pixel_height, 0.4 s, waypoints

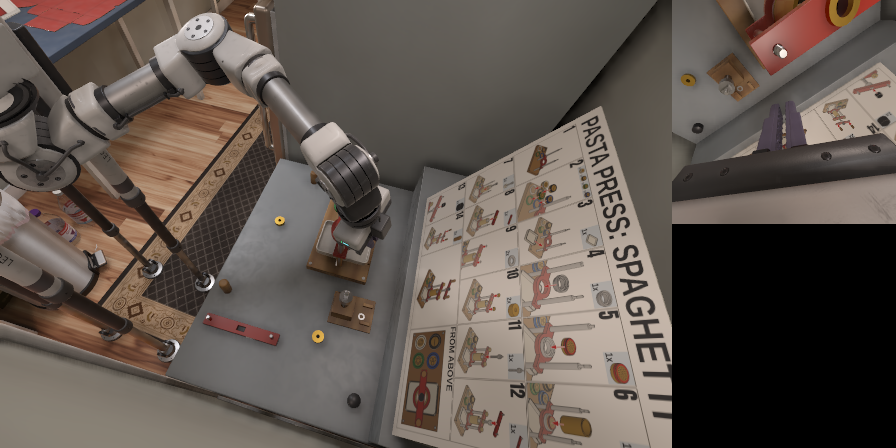R 99 520 304, 29 95 13, 50 -26 82, 6. Camera 753, 5 84 54, 100 -6 0

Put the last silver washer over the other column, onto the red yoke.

R370266201496438484502
